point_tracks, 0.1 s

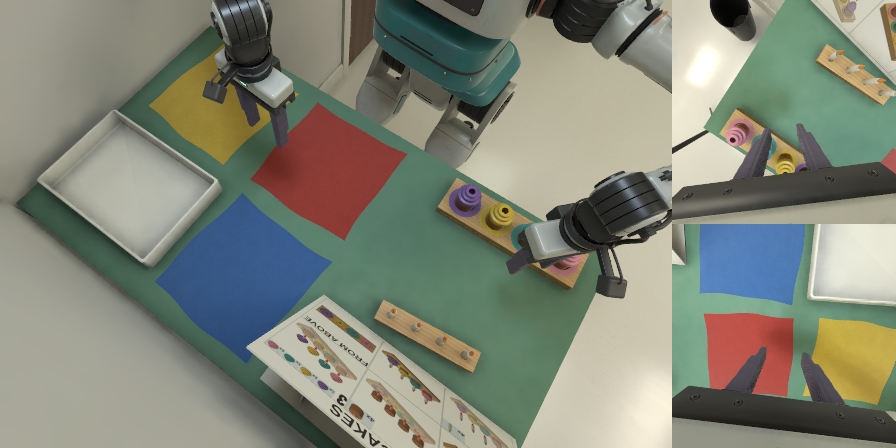R -131 -183 796, -1 36 93, -77 -60 23, 64. L 336 68 721, 0 35 94, -98 17 -6, 46. Base. Camera 1590, 0 -37 -93
0: (256.3, 86.1, 0.684)
1: (282.9, 140.1, 0.787)
2: (251.0, 116.3, 0.805)
10: (563.8, 240.5, 0.608)
11: (509.9, 265.5, 0.718)
12: (546.3, 258.9, 0.723)
base: (0.000, 0.000, 0.000)

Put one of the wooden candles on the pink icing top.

0: (256.2, 86.2, 0.684)
1: (282.8, 140.2, 0.787)
2: (251.0, 116.4, 0.806)
10: (551.8, 265.8, 0.594)
11: (500.6, 287.4, 0.704)
12: (533.3, 281.5, 0.708)
